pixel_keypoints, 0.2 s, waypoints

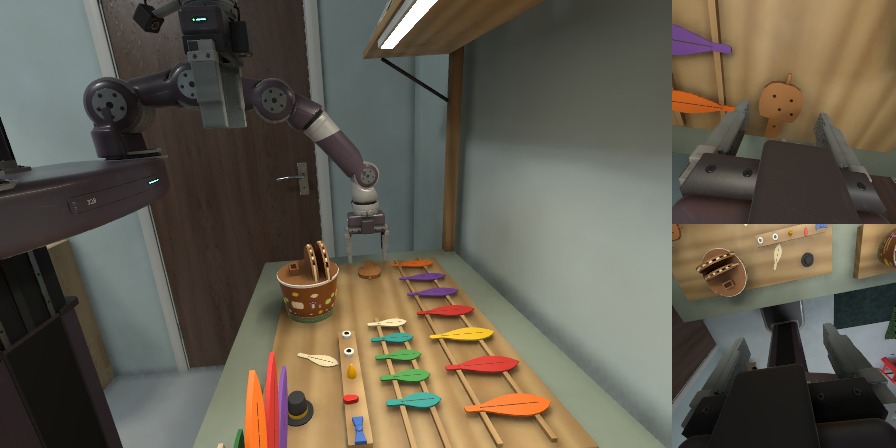R -152 -146 442, 6 95 29, 5 29 -96, 94. L 86 88 869, 7 96 29, -100 7 0, 84. Base. Camera 413, -6 -95 -30

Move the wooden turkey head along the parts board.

R375196500 L528491506512554511550552500 B501501500
